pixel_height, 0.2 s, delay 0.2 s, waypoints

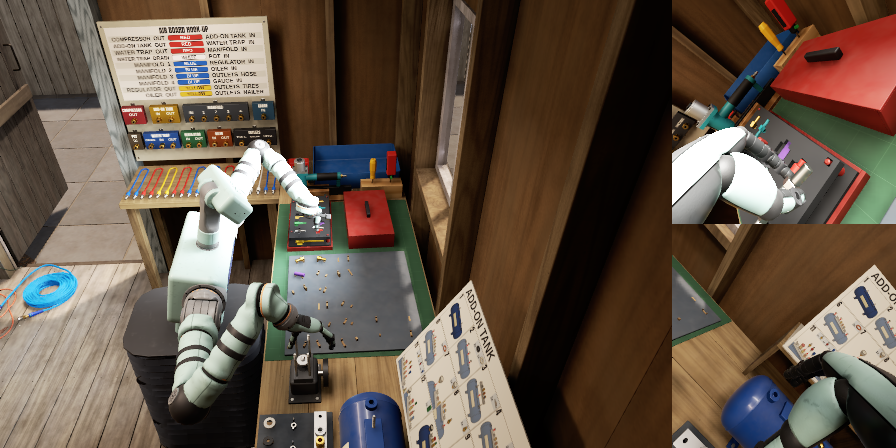R -85 999 832, 0 100 0, 100 0 6, 81, tips 13 -10 103, 18 89 104, 3 90 105. L -101 1243 1632, 0 100 -1, -15 -1 -99, 5, tips 13 -28 104, 13 -53 105, 6 -38 53. Base. Camera 1359, -1 60 80, 100 2 0

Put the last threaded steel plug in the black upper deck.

R310344359500500500500t500500500i500500500 L309211115501491500495t501486496i502513496m500500500 B500501500
